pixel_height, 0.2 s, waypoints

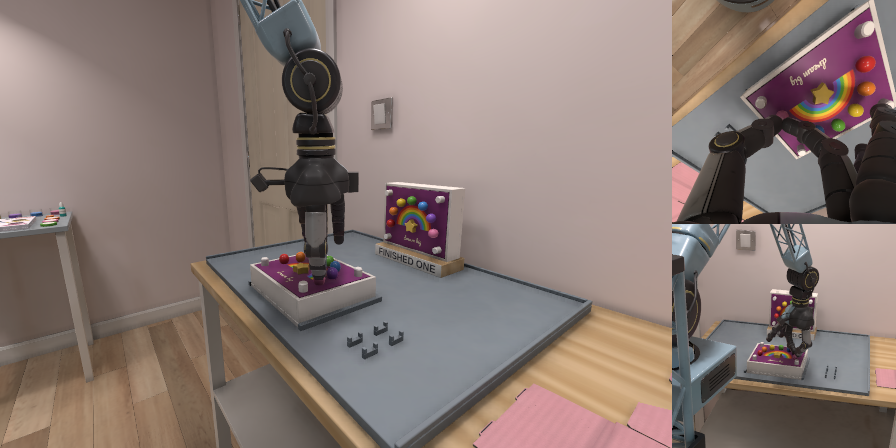R -29 180 510, 1 100 6, 3 -6 100, 0, tips 0 -13 176, 30 114 165, 0 6 176, -30 114 165. Camera 280, 0 22 98, 100 1 0

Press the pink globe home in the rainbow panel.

R317258108500500501500t500503500i500501499m500496501r500501500
